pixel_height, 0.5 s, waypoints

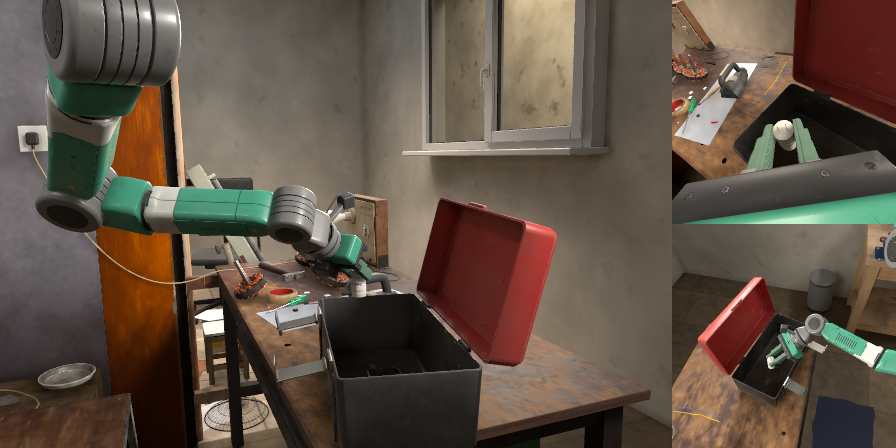R 35 229 965, 48 59 65, 81 0 -59, 26. Base. Camera 429, 0 14 99, 100 3 0

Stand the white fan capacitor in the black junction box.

R337289197499460500494 B500500500
